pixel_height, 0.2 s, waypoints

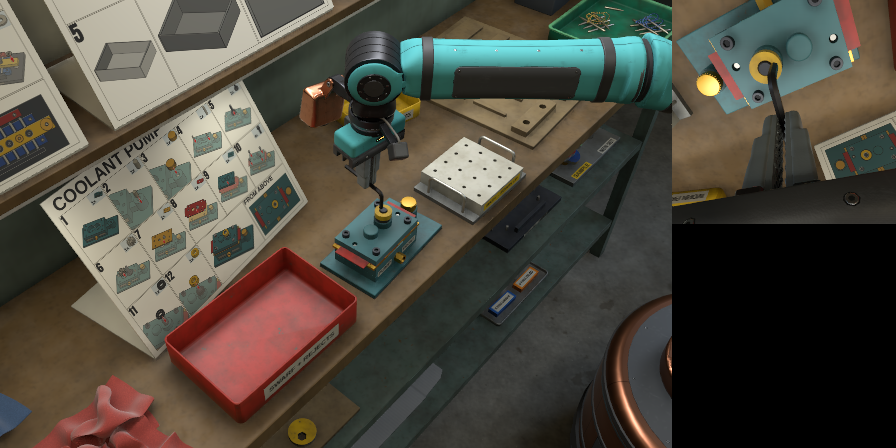R 45 809 885, -2 100 6, -77 2 -64, 5. Camera 961, -1 72 69, 100 1 0

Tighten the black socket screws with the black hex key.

R374161147501534499495
